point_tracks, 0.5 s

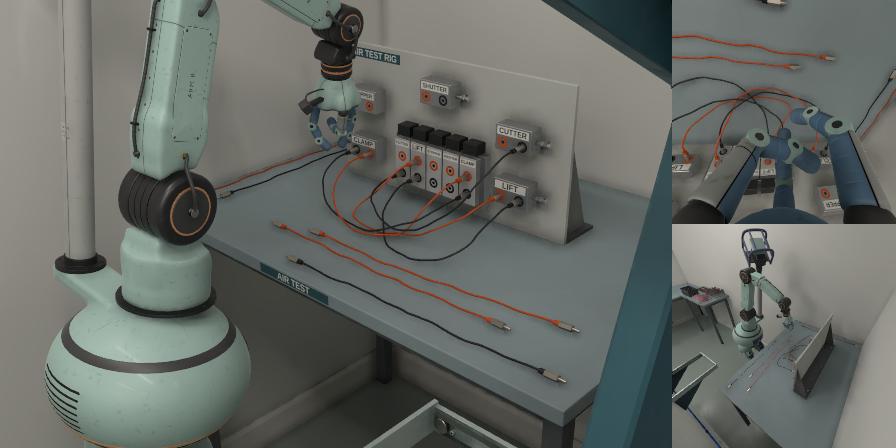R 0 -158 1669, -1 83 55, -35 -52 78, 26, tips 0 28 102, 14 9 146, -15 9 146. Base. Camera 778, -4 -90 -43
0: (335.4, 87.9, 1.603)
1: (339.1, 148.7, 1.652)
2: (331.1, 138.5, 1.687)
3: (0.000, 0.028, 0.102)
4: (0.014, 0.009, 0.146)
5: (-0.015, 0.009, 0.146)
base: (0.000, 0.000, 0.000)

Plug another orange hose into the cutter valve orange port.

0: (297.9, 106.6, 1.670)
1: (305.9, 165.3, 1.712)
2: (292.4, 158.2, 1.743)
4: (0.014, 0.008, 0.147)
